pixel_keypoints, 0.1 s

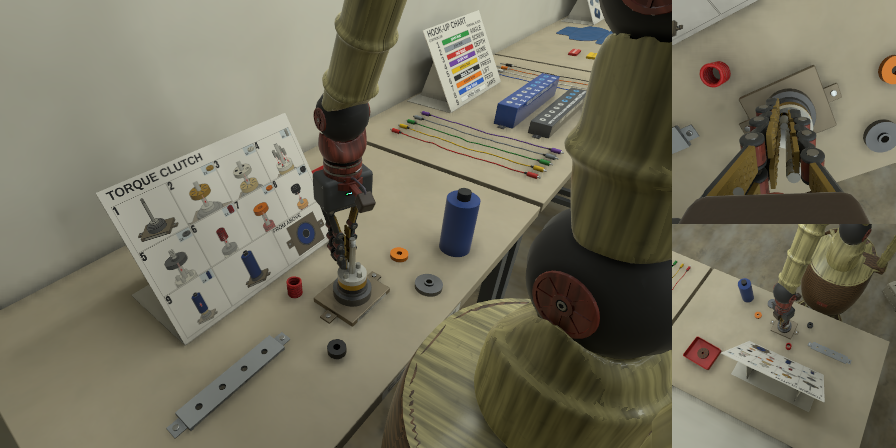R 14 55 823, 2 80 60, 89 -29 36, 8. Base. Camera 638, -2 -80 -60

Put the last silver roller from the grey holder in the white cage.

R506468505502548506511543503 B500500500
